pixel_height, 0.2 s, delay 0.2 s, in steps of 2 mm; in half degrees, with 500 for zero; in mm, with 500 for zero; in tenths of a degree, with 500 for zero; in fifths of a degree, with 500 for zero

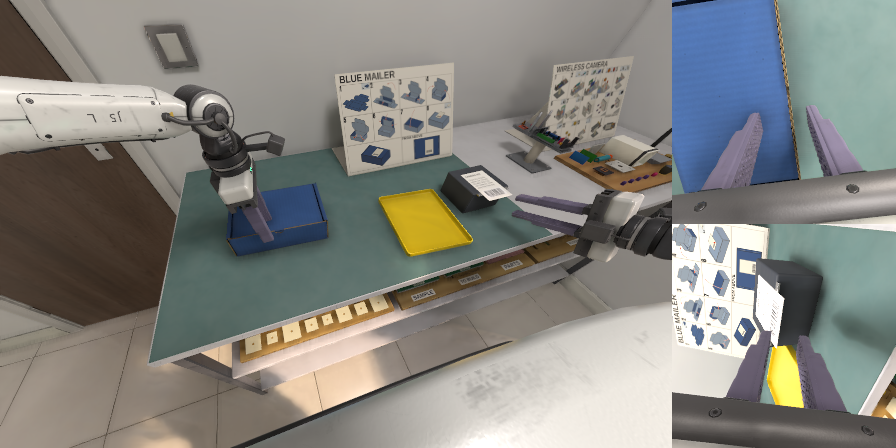R 451 381 392, -46 40 79, 13 91 -38, 30. L -161 390 337, 10 99 3, 25 0 -97, 52. Base. Head -17 49. Camera 1323, 0 75 66, 100 0 0

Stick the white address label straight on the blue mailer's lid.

R507194471500500500500 L265227464499500500501 B500500500 E500500
